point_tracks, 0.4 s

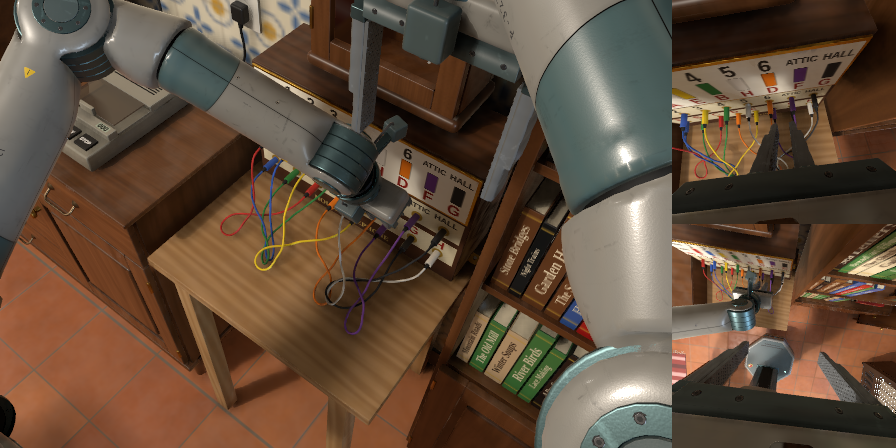R 82 -69 521, -3 61 79, 80 49 -35, 128. L 74 -14 928, 26 25 93, 80 49 -35, 20. Base. Camera 917, 3 -61 -79
0: (449.4, 31.5, 0.426)
1: (358.7, 113.1, 0.546)
2: (497.9, 184.6, 0.495)
10: (365.0, 192.4, 0.816)
11: (391.0, 220.4, 0.921)
12: (370.5, 208.6, 0.935)
base: (0.000, 0.000, 0.000)

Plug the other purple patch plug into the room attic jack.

0: (448.7, 31.5, 0.426)
1: (358.4, 113.2, 0.547)
2: (497.7, 184.6, 0.495)
10: (301.2, 200.9, 0.766)
11: (359.7, 240.9, 0.857)
12: (295.5, 201.8, 0.900)
